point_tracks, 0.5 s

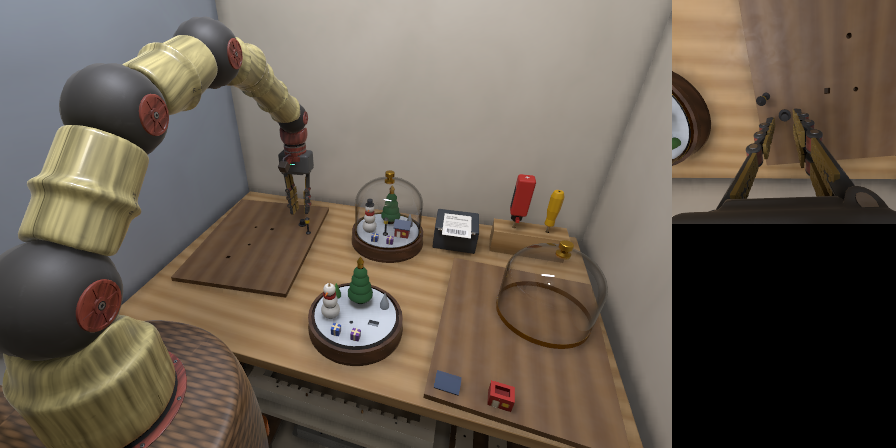R -111 -55 1172, 3 85 52, -96 -12 26, 29. Base. Camera 668, -3 -84 -54
0: (296.2, 169.7, 1.110)
1: (306.9, 206.2, 1.166)
2: (292.1, 204.5, 1.178)
base: (0.000, 0.000, 0.000)

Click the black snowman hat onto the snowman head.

0: (296.8, 176.9, 1.126)
1: (307.3, 212.4, 1.183)
2: (292.8, 210.5, 1.196)
